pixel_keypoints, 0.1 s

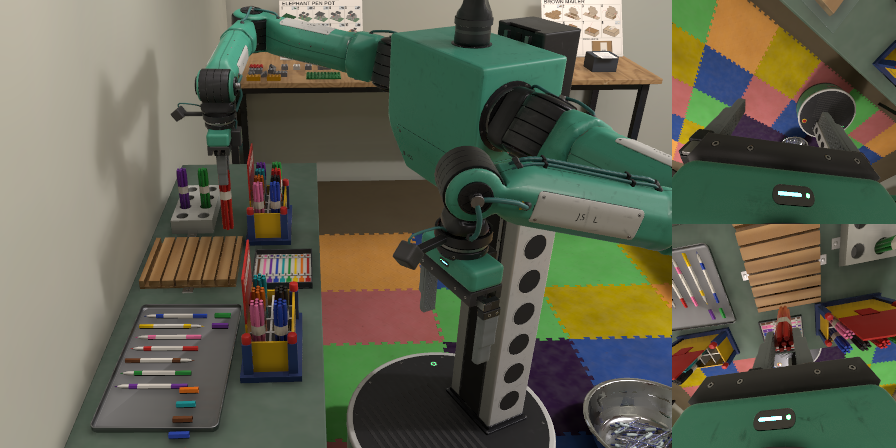R -252 -107 1467, -1 87 48, -5 -48 87, 25. L 154 135 859, 0 88 48, -44 -43 79, 110. Base. Camera 850, 0 -88 -48

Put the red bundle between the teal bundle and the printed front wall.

R394362470398443479399436464 L624535500588612500645695500 B500500500
